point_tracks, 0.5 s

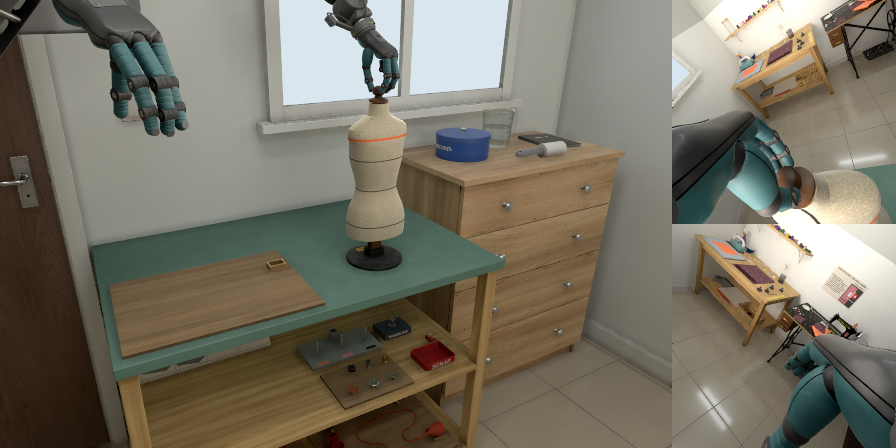R -209 -121 554, 5 90 42, 75 25 -62, 96, tips 15 -12 123, 21 106 124, 4 106 125, -13 107 122. L 108 -349 1282, 1 92 39, -78 -24 58, 23, tips 16 -27 124, 24 -65 125, 6 -66 125, -10 -40 60. Base. Camera 649, -1 -93 -38
0: (119.5, -6.6, 0.503)
1: (119.9, 107.4, 0.590)
2: (174.1, 119.1, 0.518)
3: (0.015, -0.012, 0.123)
4: (0.021, 0.106, 0.124)
5: (0.004, 0.106, 0.125)
6: (-0.013, 0.107, 0.122)
10: (378.7, 36.1, 1.236)
11: (370.4, 85.5, 1.295)
12: (384.4, 86.9, 1.270)
13: (0.016, -0.027, 0.124)
14: (0.024, -0.065, 0.125)
15: (0.006, -0.066, 0.125)
16: (-0.010, -0.040, 0.060)
base: (0.000, 0.000, 0.000)

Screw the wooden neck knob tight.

0: (119.4, -6.6, 0.503)
1: (119.8, 107.4, 0.590)
2: (173.9, 119.1, 0.518)
10: (379.0, 36.5, 1.236)
11: (377.9, 85.9, 1.295)
12: (378.1, 87.4, 1.268)
13: (0.015, -0.034, 0.122)
14: (0.023, -0.061, 0.124)
15: (0.006, -0.061, 0.123)
16: (-0.010, -0.042, 0.056)
